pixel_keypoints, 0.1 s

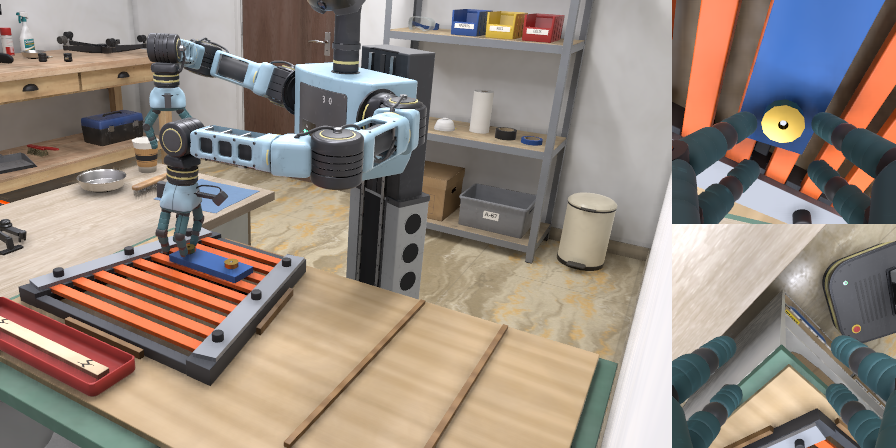R -406 -204 1486, -4 93 38, 96 -6 26, 60, tips 19 -38 131, 19 38 131, -19 37 131, -19 -38 131. L -314 38 1222, -13 91 39, -18 37 -91, 34, tips 19 25 131, 19 -25 131, -19 -25 131, -19 25 131. Base. Camera 587, 4 -92 -38

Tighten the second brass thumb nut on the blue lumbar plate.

R332302500t500500500i500500501m500500500r500500500 L346447499348541493340523493t500500500i500499500m500500500r500500500 B500500500
